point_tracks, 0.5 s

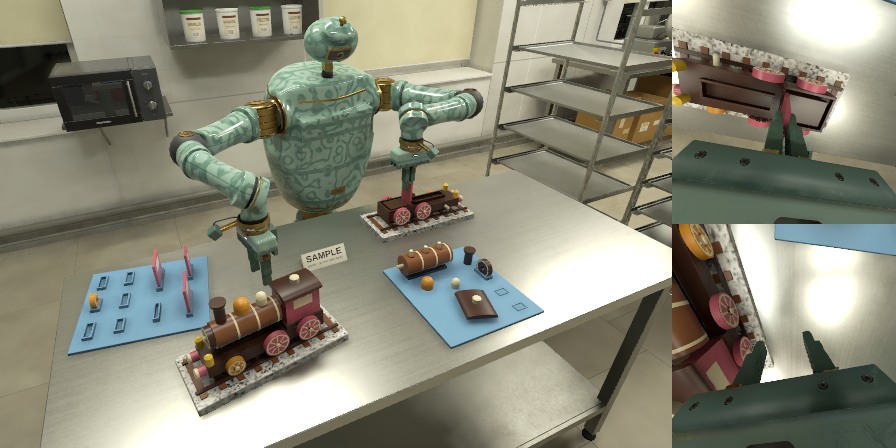R -173 113 994, 2 85 52, -57 -42 71, 51. L 219 -117 1315, 1 85 52, -91 23 -35, 5. Base. Camera 719, -1 -85 -52
0: (253.9, 227.7, 0.931)
1: (267.1, 279.6, 0.969)
2: (253.2, 264.2, 1.019)
10: (409.7, 147.5, 1.252)
11: (403.1, 185.4, 1.310)
12: (410.2, 183.8, 1.319)
base: (0.000, 0.000, 0.000)

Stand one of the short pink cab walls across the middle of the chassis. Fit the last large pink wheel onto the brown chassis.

10: (409.5, 149.1, 1.255)
11: (403.7, 186.7, 1.314)
12: (409.3, 185.4, 1.321)
